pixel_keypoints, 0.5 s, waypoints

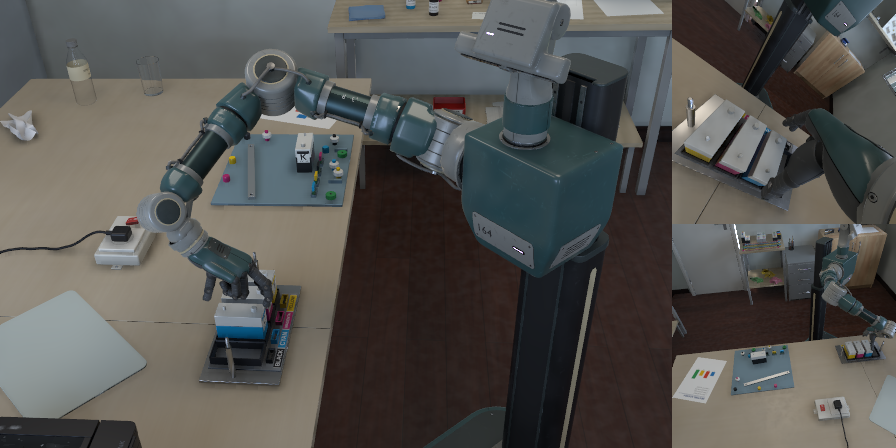R -184 135 1404, 5 82 57, 99 3 -14, 96, tips 15 -11 124, 24 104 125, 6 104 126, -10 40 66, -21 39 60. Base. Camera 1768, -5 -82 -57

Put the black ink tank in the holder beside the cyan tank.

R378407436354490441417499439t500500500i500501500m500500500r500499499l501500499 B500500500
